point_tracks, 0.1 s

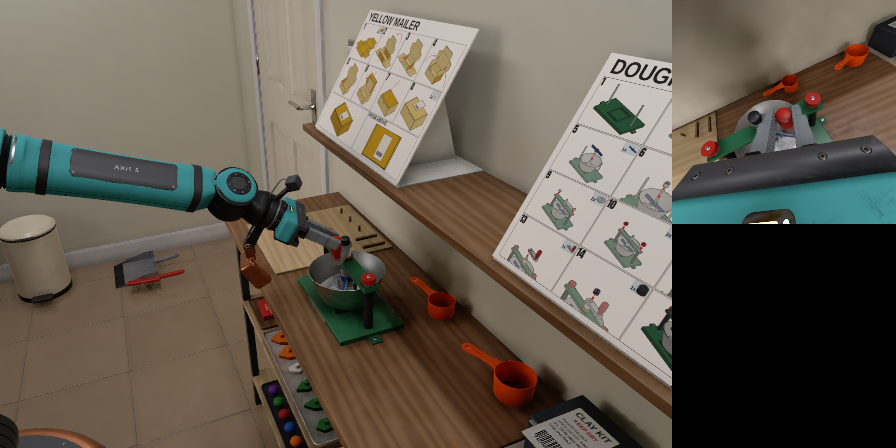R -7 32 1100, 87 39 31, 11 45 -89, 23. Base. Camera 722, -2 -89 -45
0: (278.9, 215.1, 1.063)
1: (330.7, 233.8, 1.119)
2: (332.9, 243.6, 1.081)
base: (0.000, 0.000, 0.000)

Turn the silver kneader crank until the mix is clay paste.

0: (274.0, 214.4, 1.068)
1: (325.8, 233.4, 1.122)
2: (327.6, 242.0, 1.088)
